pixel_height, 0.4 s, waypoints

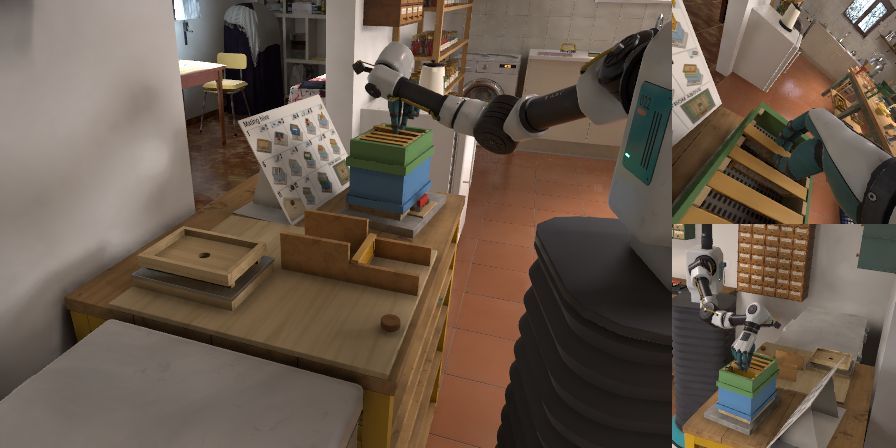R 173 343 1371, 0 100 6, 43 -5 90, 10, tips 16 33 124, 23 59 125, 7 58 125, -10 43 56, -22 41 51. Base. Camera 572, 1 42 91, 100 -1 0

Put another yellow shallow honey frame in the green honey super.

R398129226500500500490t503526490i497485494m499489494r500500500l501499501 B500500500
